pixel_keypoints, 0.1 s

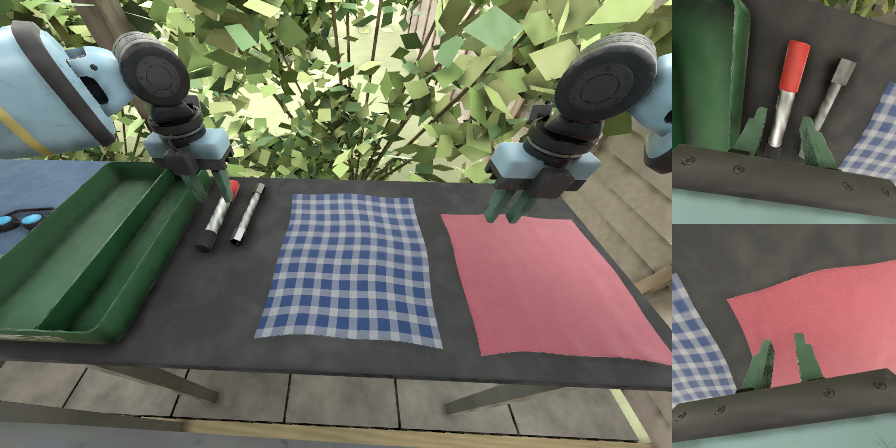R 280 -16 415, 0 66 76, 100 3 -3, 26. L -230 -56 466, 0 66 75, 100 3 -3, 41. Base. Head 3 49. Camera 1219, 0 -66 -75

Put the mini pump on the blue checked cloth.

R710392500 L355387541397469533367468533 E500500
